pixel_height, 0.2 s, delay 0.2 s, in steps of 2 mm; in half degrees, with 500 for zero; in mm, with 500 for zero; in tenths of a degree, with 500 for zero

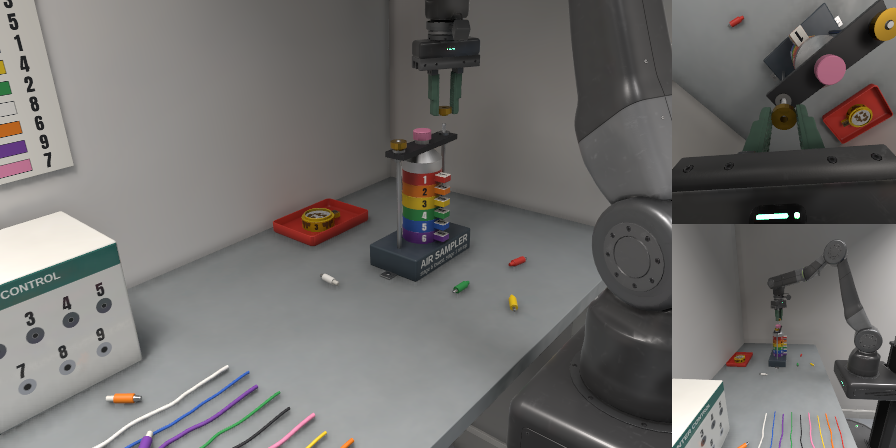R 187 244 1063, 0 100 0, -98 0 -19, 27. Base. Camera 1323, -2 40 92, 100 5 0

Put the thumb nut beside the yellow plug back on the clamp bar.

R443109538501500500474 B500500500
